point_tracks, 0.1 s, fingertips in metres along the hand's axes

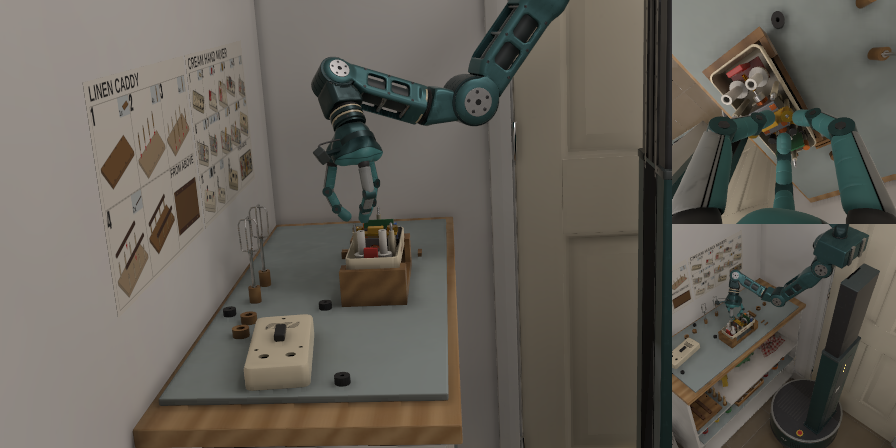R 40 -21 1563, 8 97 25, -38 -20 90, 26, tips 0 -21 152, 18 10 153, -19 11 153. Base. Camera 527, -8 -96 -25
0: (352.3, 144.9, 1.534)
1: (362.7, 213.7, 1.543)
2: (352.4, 208.9, 1.584)
3 thumb: (0.000, -0.021, 0.152)
4 index: (0.018, 0.010, 0.153)
5 middle: (-0.019, 0.011, 0.153)
base: (0.000, 0.000, 0.000)

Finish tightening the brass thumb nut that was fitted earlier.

0: (351.6, 149.2, 1.536)
1: (361.9, 217.8, 1.547)
2: (351.5, 212.7, 1.588)
4 index: (0.018, 0.011, 0.153)
